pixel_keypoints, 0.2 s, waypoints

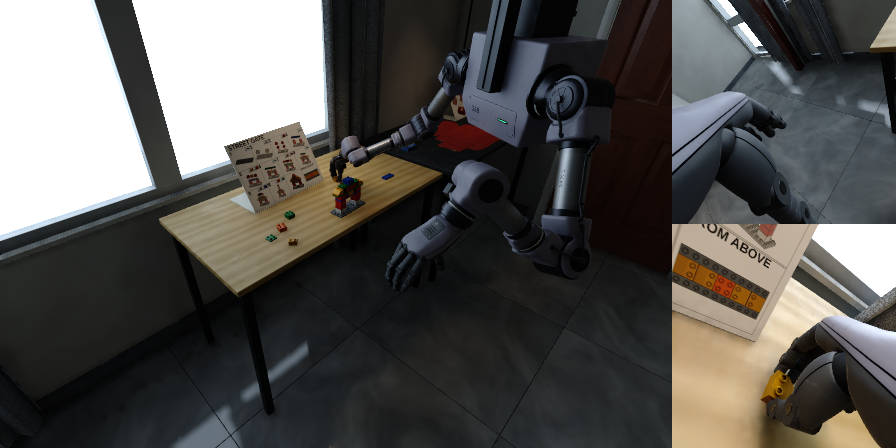R 4 -226 1741, 2 83 55, -51 -47 72, 25, tips 14 27 124, 22 67 125, 5 67 125, -11 40 61, -27 38 56. L 170 101 752, 1 83 55, 96 -17 23, 96, tips 15 12 123, 26 -105 124, 5 -106 125, -16 -106 122, -40 -102 103. Base. Camera 789, -1 -83 -55

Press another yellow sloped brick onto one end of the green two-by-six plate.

R500393495501429498499425492t507544479i498476490m500477489r500500498l500500499 B500500500
